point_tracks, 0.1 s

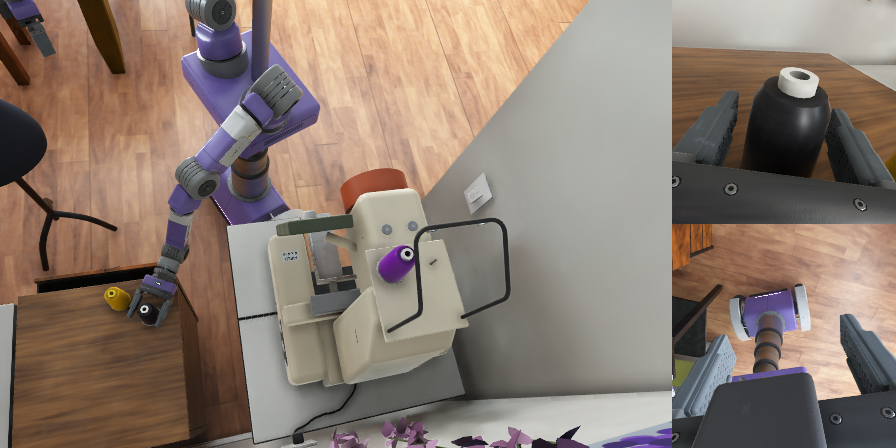R -709 -449 1079, -18 37 91, -58 -79 21, 94. L -575 284 1366, -30 89 -34, -94 -33 -5, 76. Camera 1513, 18 -37 -91
0: (13.3, -8.4, 0.970)
1: (47.5, 50.9, 1.067)
2: (26.2, 17.4, 1.091)
10: (160.7, 280.1, 1.406)
11: (128.4, 312.3, 1.363)
12: (159.0, 322.6, 1.368)

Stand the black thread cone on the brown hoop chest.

0: (13.3, -8.3, 0.970)
1: (47.5, 51.0, 1.067)
2: (26.2, 17.4, 1.091)
10: (161.0, 279.8, 1.407)
11: (128.7, 312.0, 1.364)
12: (159.3, 322.3, 1.369)
